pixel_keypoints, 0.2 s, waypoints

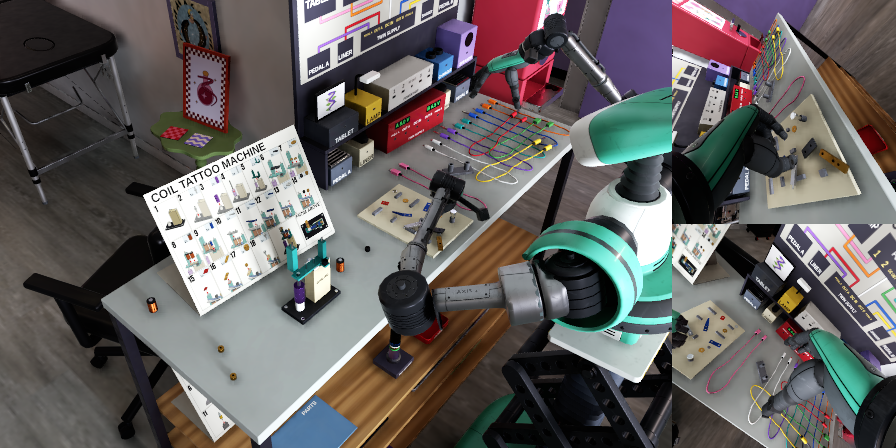R 405 -319 1539, 0 77 64, -85 -34 40, 96, tips 15 -12 123, 21 106 124, 4 106 125, -13 107 122, -28 104 102. L 263 -28 1544, -27 56 79, -56 58 -60, 16, tips 15 -25 125, 15 -68 125, 7 -43 74, -10 -41 66, -22 -39 59. Base. Camera 1950, 0 -76 -65

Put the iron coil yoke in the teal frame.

R665246500 L620450509597496509602487507i499500500m500500500r500500500l500500499 B500500500
